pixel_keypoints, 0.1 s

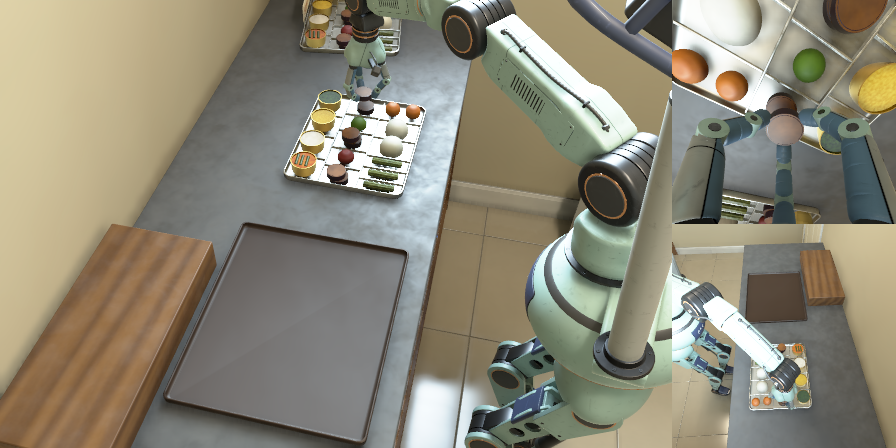R 68 -318 1680, 1 69 73, -96 -18 19, 36, tips 0 -24 147, 23 13 147, -24 14 146. Base. Camera 1067, -1 -68 -73

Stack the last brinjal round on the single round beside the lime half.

R527243506534309507519305505t500504499i495497498m504497498 B500500500
